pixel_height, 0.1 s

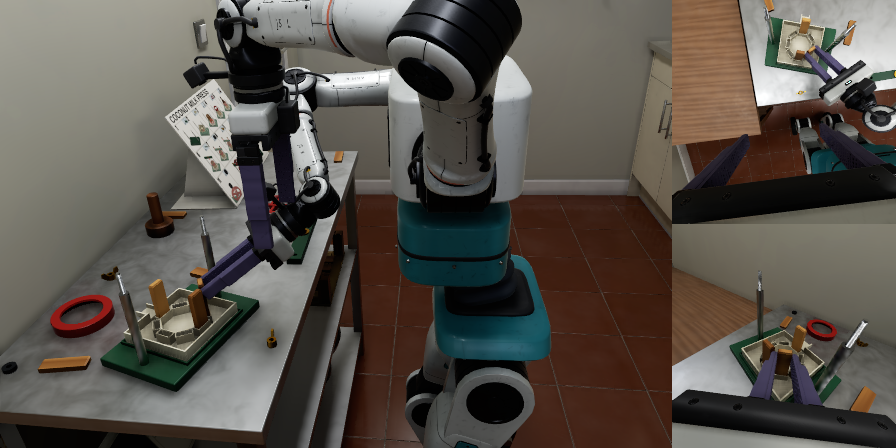R -270 543 830, -82 50 -28, -33 0 94, 25. L -107 337 685, 0 100 0, 14 0 99, 128. Base. Camera 641, -3 46 89, 100 7 0

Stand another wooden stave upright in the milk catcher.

R207285097500500500515 L275214304 B500500500
